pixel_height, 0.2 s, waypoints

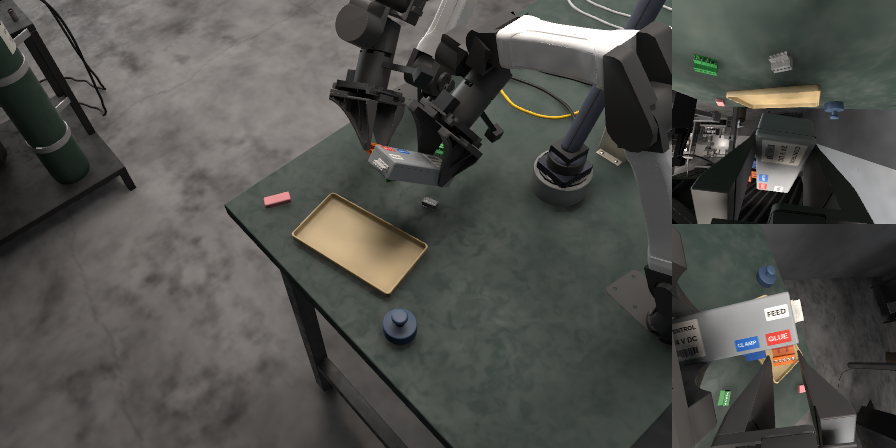R -6 703 684, -28 68 -68, -70 -63 -34, 34. L 87 771 678, -67 57 -47, 49 -14 -86, 56. Camera 873, -8 80 60, 99 10 0

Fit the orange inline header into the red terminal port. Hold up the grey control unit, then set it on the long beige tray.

R375144169500500500506 L432170102500500500489
